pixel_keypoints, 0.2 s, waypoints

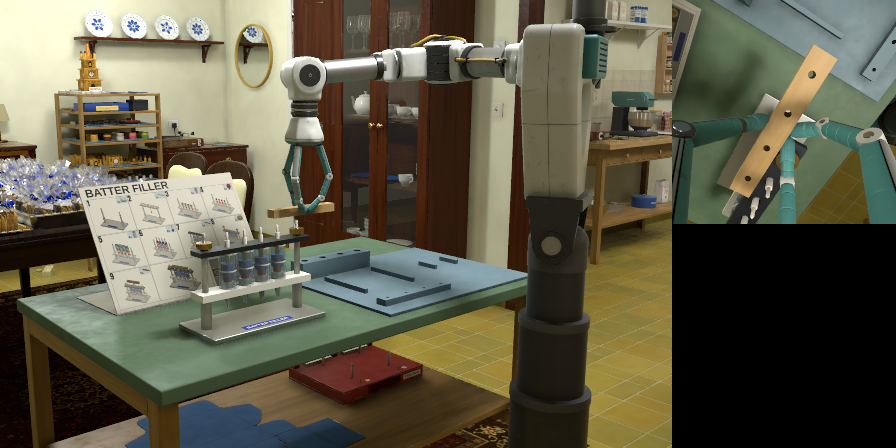R -71 -34 1676, -1 98 20, 65 16 -74, 18, tips 0 -24 199, 7 9 197, -7 9 197. Base. Camera 507, 0 -98 -19

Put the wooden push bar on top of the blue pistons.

R442385466439468464445470470t500511497i495493497m505493497 B500500500
